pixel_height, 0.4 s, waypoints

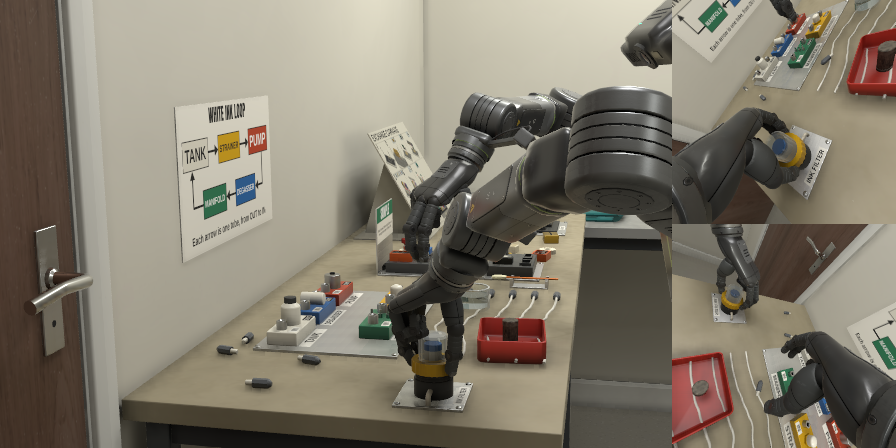R 160 292 1447, 0 100 0, -83 0 -56, 80, tips 15 -1 125, 24 94 125, 6 94 126, -10 40 66, -22 39 60. L 119 392 1209, 4 100 4, 62 0 -78, 49, tips 14 -15 124, 24 -79 125, 6 -79 125, -10 -41 57, -22 -41 52. Base. Camera 445, 0 17 99, 100 2 0

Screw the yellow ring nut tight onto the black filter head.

R444247153500500500501t500500500i500500500m500500500r500500500l500500500 L433357053500563498485t503463490i498521496m500520494r501500500l501501501 B500500500
